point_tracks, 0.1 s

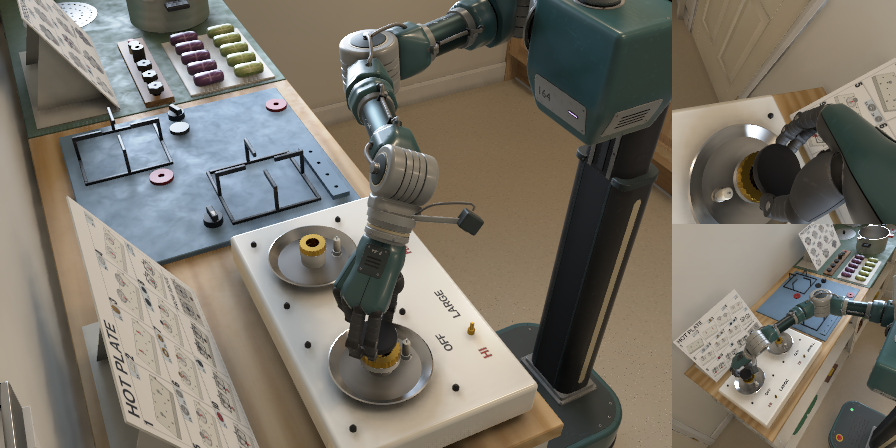R 56 150 994, 2 76 65, -47 58 -67, 52, tips 15 13 124, 24 79 125, 6 80 125, -10 43 56, -22 42 51. Base. Camera 1767, -2 -76 -65
0: (377.6, 269.8, 0.916)
1: (386.9, 315.2, 1.018)
2: (364.3, 351.2, 0.970)
3: (0.015, 0.013, 0.124)
4: (0.024, 0.079, 0.125)
5: (0.006, 0.080, 0.125)
6: (-0.010, 0.043, 0.056)
7: (-0.022, 0.042, 0.051)
base: (0.000, 0.000, 0.000)

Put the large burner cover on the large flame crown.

0: (380.4, 273.2, 0.921)
1: (387.1, 321.5, 1.018)
2: (369.4, 350.1, 0.980)
3: (0.016, 0.027, 0.123)
4: (0.023, 0.072, 0.124)
5: (0.006, 0.073, 0.123)
6: (-0.011, 0.043, 0.055)
7: (-0.021, 0.041, 0.051)
